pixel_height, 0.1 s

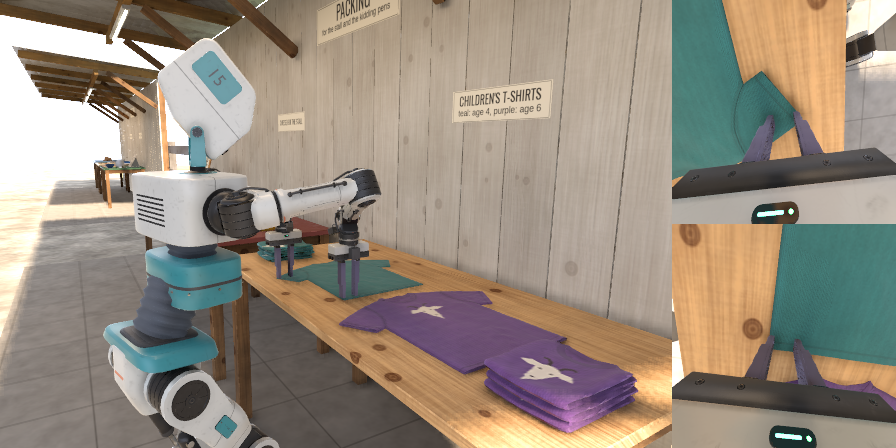R 41 487 1446, 0 100 0, 86 0 50, 36. L -195 492 1678, 0 100 0, -87 0 -50, 36. Base. Camera 506, 0 18 98, 100 0 0

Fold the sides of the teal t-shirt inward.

R348292019 L283274011500500500500
